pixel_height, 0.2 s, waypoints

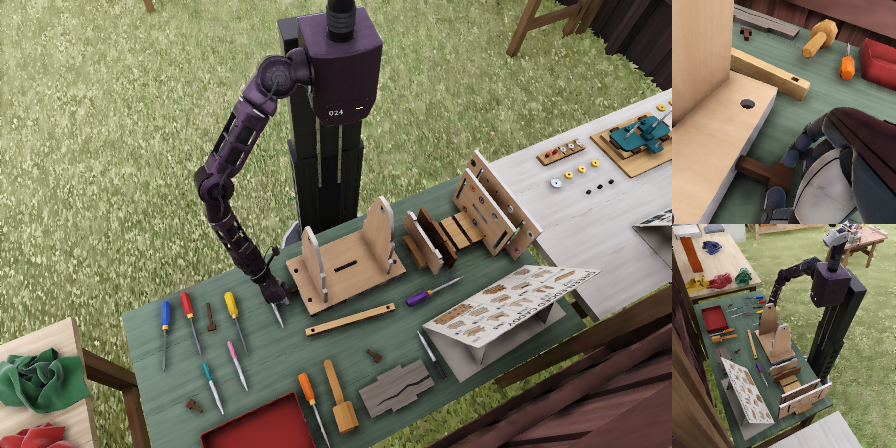R -138 1289 477, 38 91 16, 37 1 -93, 10, tips 15 23 91, 15 54 92, 5 38 53, -9 36 47, -18 35 43. Base. Camera 1300, 1 87 50, 100 -1 0

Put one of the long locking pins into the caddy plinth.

R288294009501501500490t504521489i504479486m500500501r500500500l500500500 B500500500
